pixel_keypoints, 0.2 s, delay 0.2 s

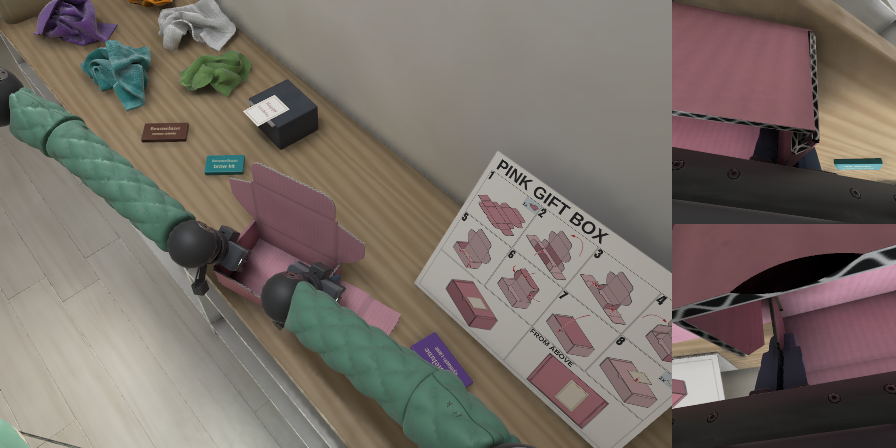R -7 114 1126, 38 -6 92, -84 -45 32, 3. L -210 60 1190, 26 11 96, -84 -47 28, 12. Base. Camera 1037, 0 -58 -82

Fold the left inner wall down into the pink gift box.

R472595501503587500489575503 L381539510397535511414550508 B500500500
